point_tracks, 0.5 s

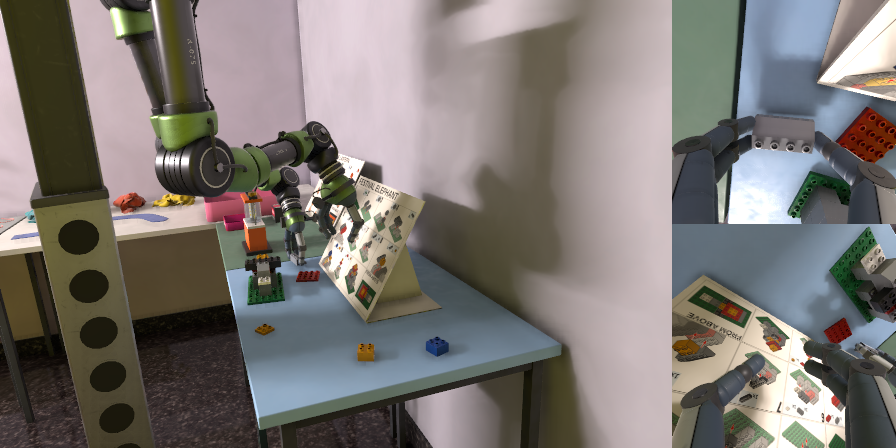R 11 24 1141, 5 88 47, -83 -22 51, 42, tips 0 -30 146, 12 29 147, -12 29 147. L -120 102 1435, 6 96 26, 40 22 -89, 57, tips 0 37 145, 12 -38 147, -12 -38 147. Base. Camera 492, -6 -96 -26
0: (337.3, 188.1, 1.085)
1: (350.3, 235.9, 1.125)
2: (329.2, 230.0, 1.157)
3: (0.000, -0.030, 0.146)
4: (0.012, 0.029, 0.147)
5: (-0.012, 0.029, 0.147)
10: (293.1, 218.5, 1.404)
11: (300.4, 259.6, 1.401)
12: (292.2, 252.6, 1.470)
13: (0.000, 0.037, 0.145)
14: (0.012, -0.038, 0.147)
15: (-0.012, -0.038, 0.147)
base: (0.000, 0.000, 0.000)

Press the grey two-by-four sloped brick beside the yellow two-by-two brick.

0: (337.2, 188.1, 1.084)
1: (350.3, 235.9, 1.125)
2: (329.1, 230.0, 1.156)
3: (0.000, -0.029, 0.146)
4: (0.012, 0.030, 0.147)
10: (289.0, 193.0, 1.364)
11: (298.4, 234.1, 1.372)
12: (286.3, 230.4, 1.418)
13: (0.000, 0.010, 0.138)
14: (0.012, -0.016, 0.143)
15: (-0.012, -0.016, 0.143)
